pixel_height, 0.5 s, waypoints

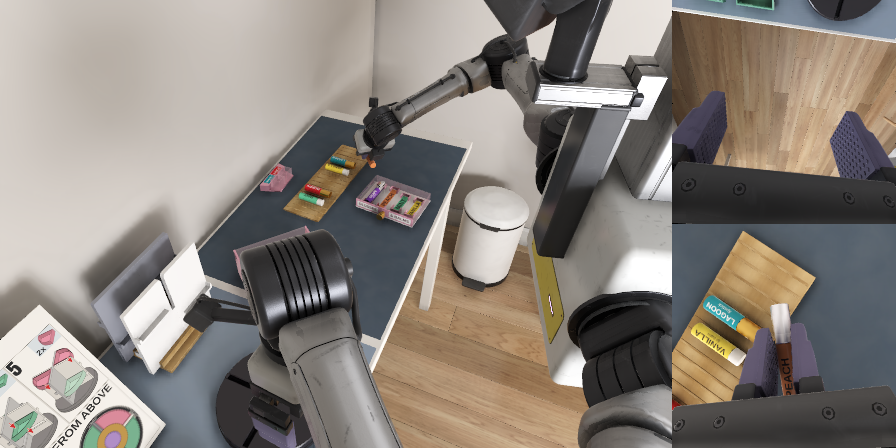R 76 763 1104, -15 81 57, 97 0 25, 15. L -40 469 248, -2 100 0, 47 1 88, 94. Base. Camera 834, -1 68 73, 100 1 0

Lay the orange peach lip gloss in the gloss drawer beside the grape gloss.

R381168067499566500494 L304389364 B500500500
